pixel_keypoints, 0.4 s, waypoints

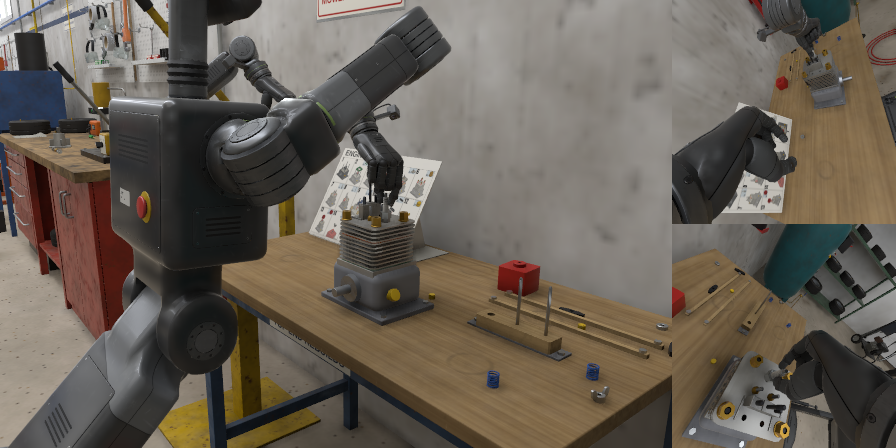R 104 -53 1170, 1 97 24, 55 20 -81, 5, tips 15 33 124, 16 62 126, 7 45 63, -10 43 56, -22 41 51. L -145 -239 1447, 1 97 24, -92 -9 38, 15, tips 15 -26 124, 15 -68 125, 7 -43 74, -10 -40 66, -22 -39 60. Base. Camera 1233, -1 -97 -24

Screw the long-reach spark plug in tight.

R550373499541460491556460506t501497500i499503499m500498507r500498506l500498505 L441288500438359499448360501t500500500i500500500m500500500r500500500l500500500 B500500500
